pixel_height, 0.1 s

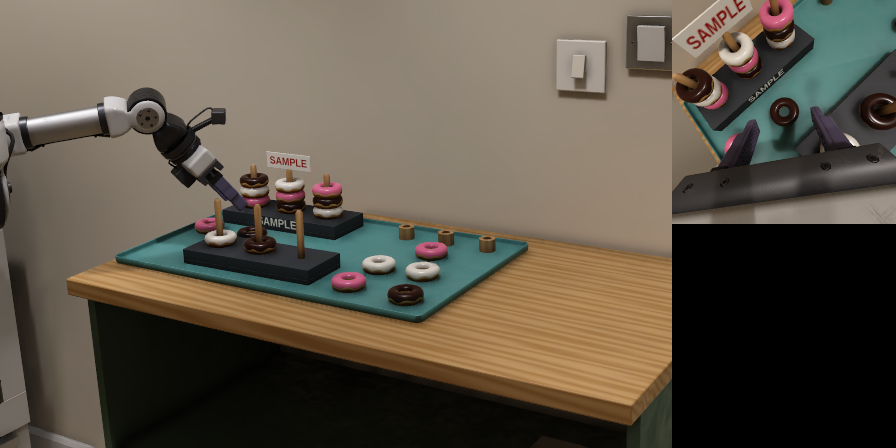R -212 534 1926, 57 78 25, 41 0 -91, 68. Camera 624, -1 29 96, 100 5 0

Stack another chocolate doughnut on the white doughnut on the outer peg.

R233207069501507501500
